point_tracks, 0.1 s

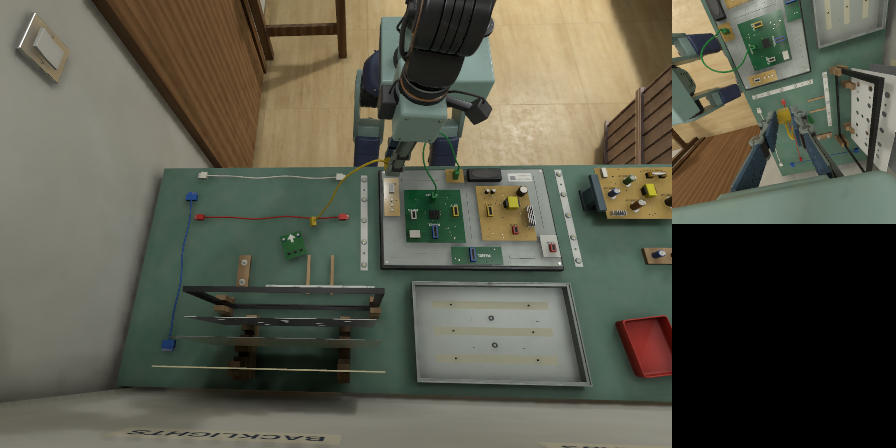R 103 -114 629, -5 35 93, -3 93 -36, 23. Base. Camera 880, -5 -36 -93
0: (410.1, 115.3, 0.517)
1: (392.7, 148.2, 0.637)
2: (393.4, 169.2, 0.621)
base: (0.000, 0.000, 0.000)

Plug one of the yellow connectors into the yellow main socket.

0: (444.9, 121.8, 0.539)
1: (415.5, 153.7, 0.656)
2: (416.4, 170.0, 0.644)
